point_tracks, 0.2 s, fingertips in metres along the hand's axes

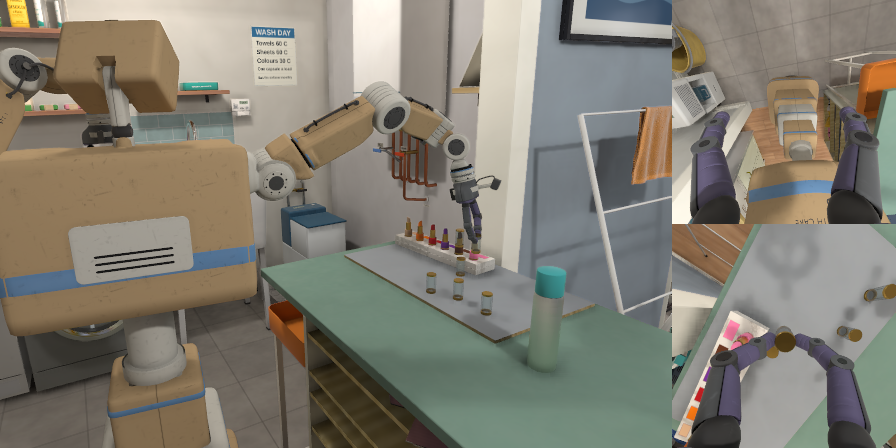R 362 31 1208, 25 96 13, -51 25 -83, 18, tips 0 -17 146, 0 18 146. L -604 -115 1245, 2 96 27, 93 -12 34, 126, tips 0 75 146, 0 -74 147. Base. Camera 501, -2 -96 -27
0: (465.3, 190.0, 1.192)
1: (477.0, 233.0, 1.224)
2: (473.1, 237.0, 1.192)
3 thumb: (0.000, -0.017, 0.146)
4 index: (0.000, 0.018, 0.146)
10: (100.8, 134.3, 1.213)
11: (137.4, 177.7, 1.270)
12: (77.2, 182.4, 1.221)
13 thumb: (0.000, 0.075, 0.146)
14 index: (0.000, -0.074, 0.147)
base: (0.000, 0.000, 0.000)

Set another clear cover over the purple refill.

0: (458.2, 176.2, 1.223)
1: (468.8, 219.3, 1.249)
2: (466.4, 221.4, 1.230)
3 thumb: (0.000, -0.008, 0.142)
4 index: (0.000, 0.004, 0.142)
10: (100.9, 134.3, 1.213)
11: (137.5, 177.7, 1.270)
12: (77.2, 182.3, 1.221)
